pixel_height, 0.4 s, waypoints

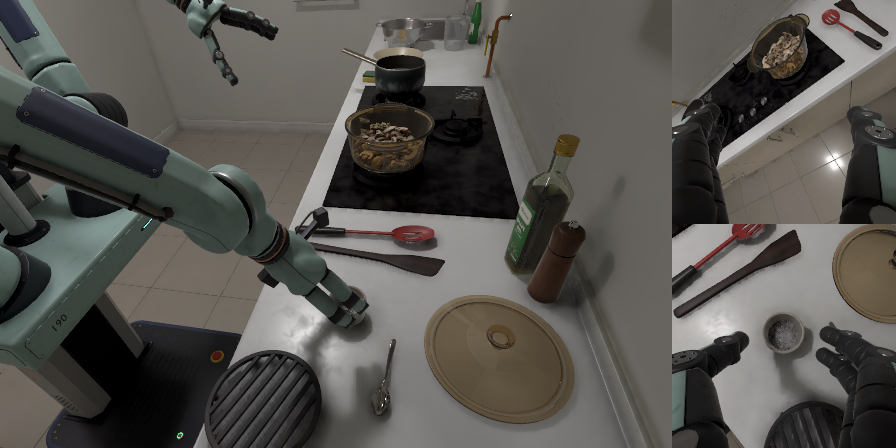R -35 494 417, 41 87 28, 56 0 -83, 88, tips 0 -56 177, 15 54 178, -15 54 178. L -244 272 1047, 73 67 -14, -52 41 -75, 152, tips 0 92 177, 15 -91 178, -15 -91 178. Camera 581, -4 64 77, 100 6 0

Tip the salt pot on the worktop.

R334290081500500498501t500500500i500500500m500500500 L250053309
